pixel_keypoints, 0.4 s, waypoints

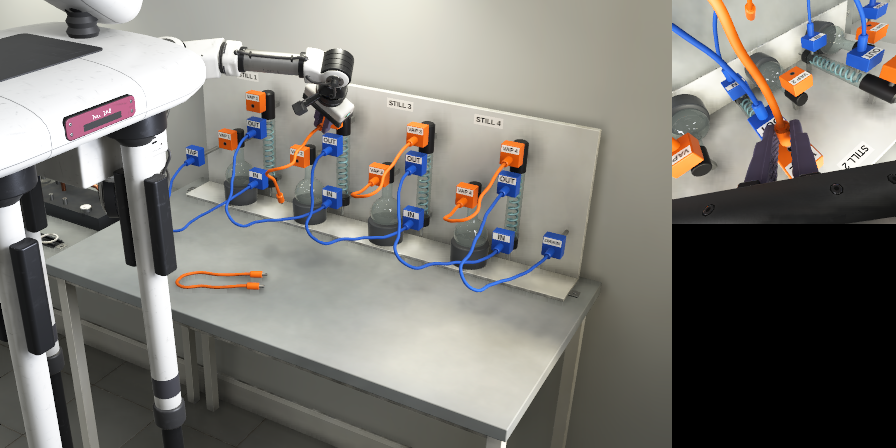R -32 -232 2008, -15 43 89, -74 -65 19, 14. Base. Camera 999, 1 -90 -44

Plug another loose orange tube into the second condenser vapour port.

R494307504490352505484345504 B500500500
